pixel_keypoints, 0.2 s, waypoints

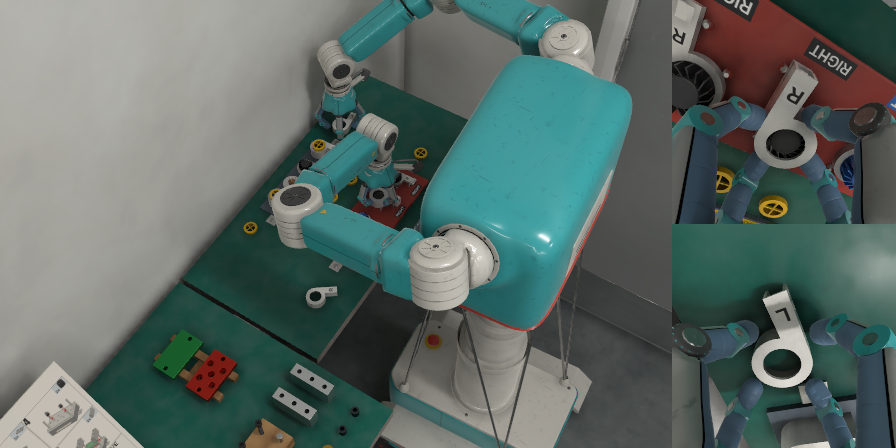R 12 -241 2092, 6 56 83, -2 83 -56, 51, tips 0 -32 123, 32 0 123, 0 32 123, -32 0 123. L 96 -65 1950, 6 56 83, 66 61 -45, 34, tips 0 25 122, 24 0 121, 0 -23 121, -24 0 121. Base. Camera 2415, -6 -56 -83

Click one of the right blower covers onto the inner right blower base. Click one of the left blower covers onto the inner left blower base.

R501299500504332501504369499t500500500i500500500m500500500r500500500 L540413505547468506535453503t500480491i472501486m501526486r527501486 B500500500
